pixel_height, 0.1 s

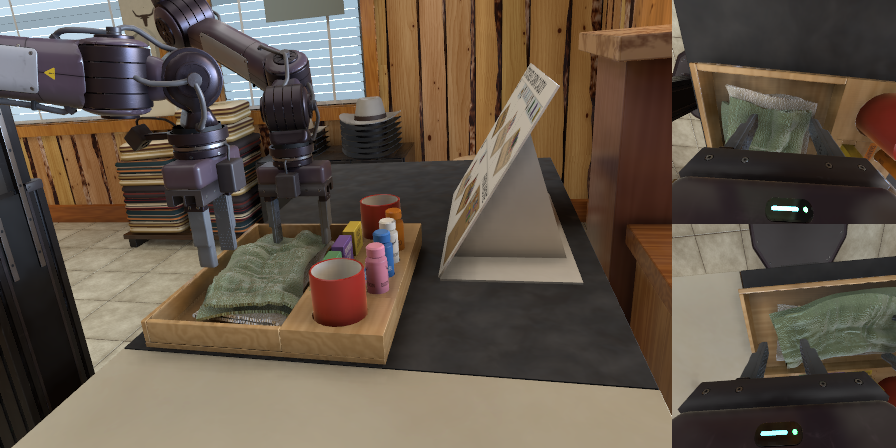R -171 234 625, 0 100 0, 25 0 97, 45. L -85 298 825, 0 100 0, 97 0 -25, 73. Base. Camera 341, -3 33 95, 100 9 0

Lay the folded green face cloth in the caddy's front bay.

R217248107 L299226057500500500500
